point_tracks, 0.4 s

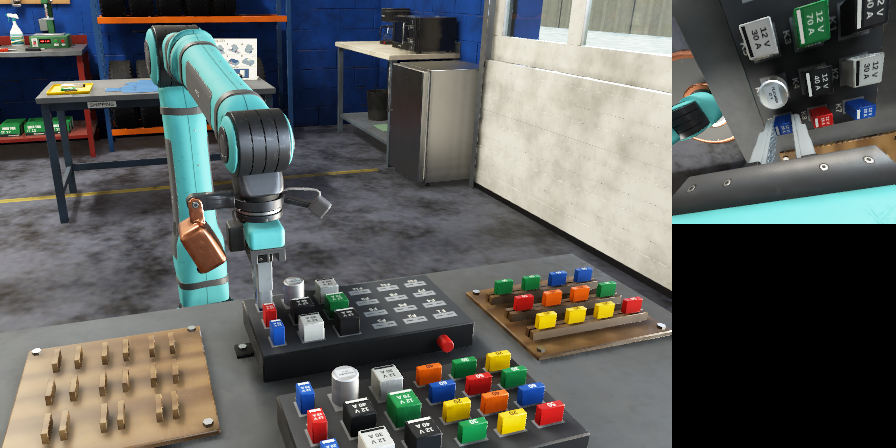R -106 101 875, 0 93 36, 30 34 -89, 22. Camera 460, 0 -93 -36
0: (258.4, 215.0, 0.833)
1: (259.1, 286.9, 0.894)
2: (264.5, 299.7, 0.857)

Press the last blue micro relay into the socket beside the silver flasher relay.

0: (258.7, 215.0, 0.832)
1: (258.4, 284.6, 0.901)
2: (265.8, 302.1, 0.850)
